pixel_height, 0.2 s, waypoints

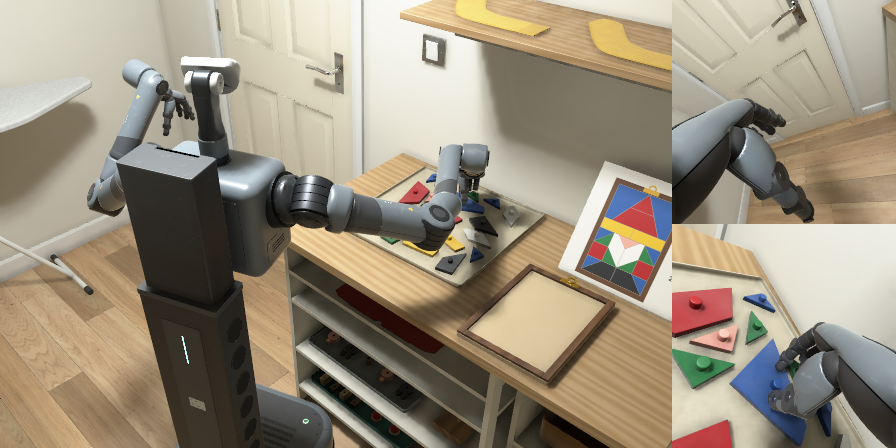R 358 1073 1680, 0 100 0, 18 0 98, 15, tips 17 25 123, 25 68 125, 6 44 75, -13 40 67. L -508 877 1826, 0 100 0, -42 0 -91, 96, tips 17 13 122, 29 -106 123, 6 -107 125, -18 -107 121. Base. Camera 1105, -2 57 82, 100 3 0

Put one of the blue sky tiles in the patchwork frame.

R463196031500500500500t500500501i501500500m500500499r500499499 L177123228500500500500 B500500500
